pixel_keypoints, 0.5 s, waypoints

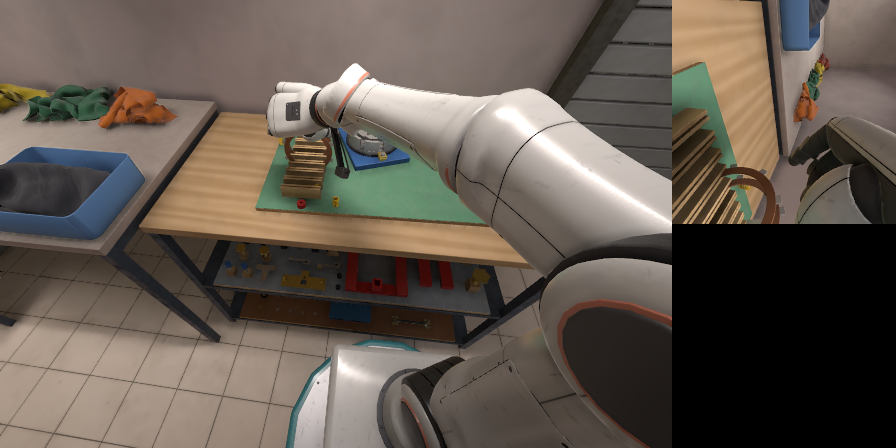R -86 -239 682, 7 -22 97, -100 -7 6, 100, tips 22 -16 175, 22 148 176, 9 62 105, -14 57 93, -30 55 84. Base. Head 5 52. Camera 1313, 0 -62 -78

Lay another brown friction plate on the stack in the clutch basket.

R455361521487369518444366516t500500500i500500500m500500500r500500500l500500500 B500500500
